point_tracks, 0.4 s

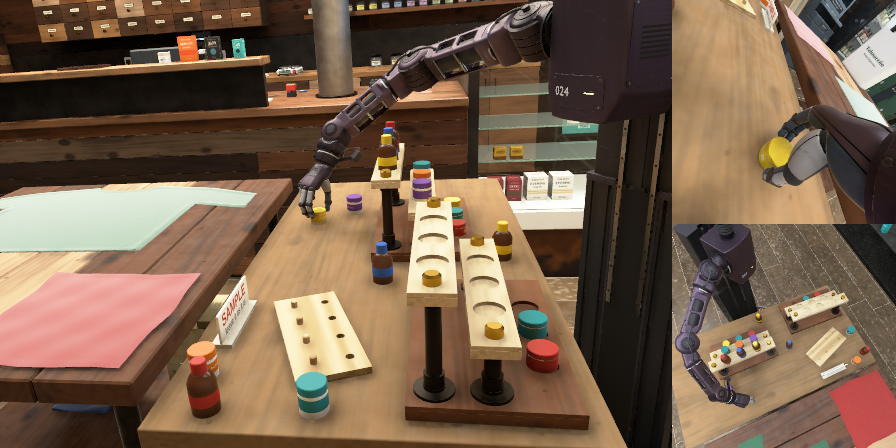R -45 -34 1405, 8 94 34, -71 29 -64, 46, tips 13 9 105, 20 67 105, 6 68 106, -9 34 55, -18 33 50. Base. Camera 477, -7 -94 -34
0: (313.1, 163.8, 1.364)
1: (326.6, 206.1, 1.426)
2: (307.8, 213.3, 1.384)
3: (0.013, 0.009, 0.105)
4: (0.020, 0.067, 0.105)
5: (0.006, 0.068, 0.106)
6: (-0.009, 0.034, 0.055)
7: (-0.018, 0.033, 0.050)
base: (0.000, 0.000, 0.000)

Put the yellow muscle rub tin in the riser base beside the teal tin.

0: (313.1, 163.8, 1.364)
1: (323.3, 207.3, 1.419)
2: (311.3, 211.9, 1.392)
3: (0.013, 0.016, 0.105)
4: (0.020, 0.058, 0.105)
5: (0.005, 0.057, 0.105)
